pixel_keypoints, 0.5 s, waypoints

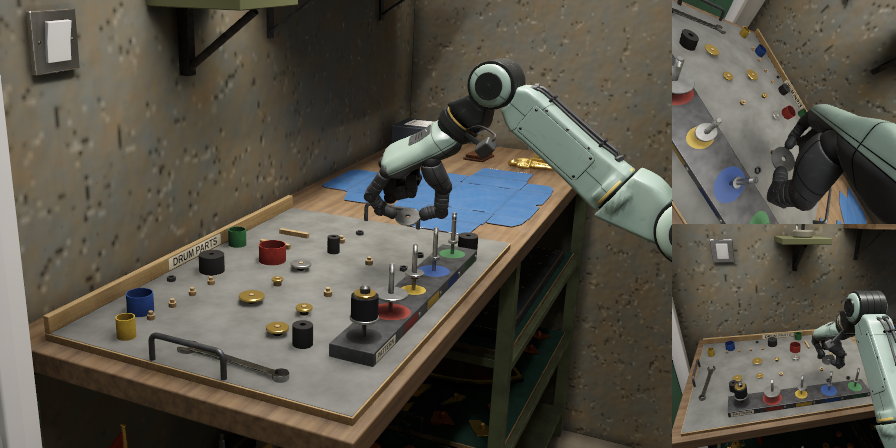R 116 -9 1337, 2 85 53, -99 -6 14, 20, tips 23 29 129, 23 82 131, 8 54 76, -14 51 68. Base. Camera 514, 1 -95 -31

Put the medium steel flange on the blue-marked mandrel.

R600384495605494480589495475t500505499i501493498m500500500r500500500 B500500500
